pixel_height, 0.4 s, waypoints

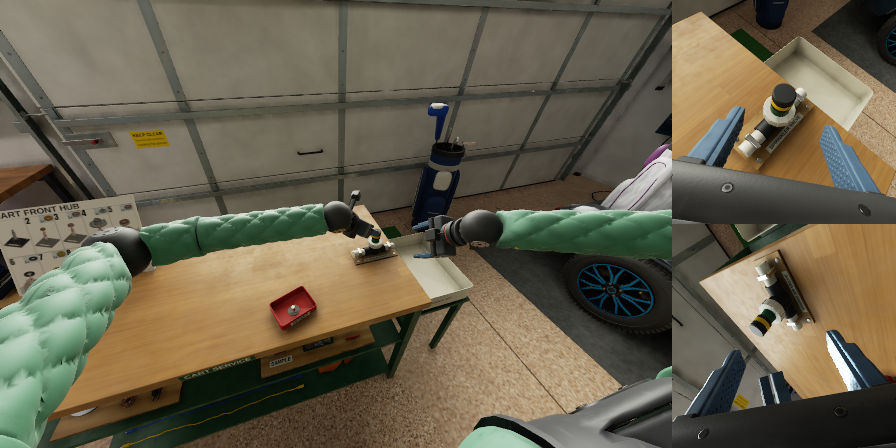R 260 492 528, -40 73 56, -4 59 -81, 80. L 106 506 614, 50 65 56, 74 0 -67, 75. Head -14 38. Camera 698, 0 62 78, 100 0 0

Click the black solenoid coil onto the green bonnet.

done
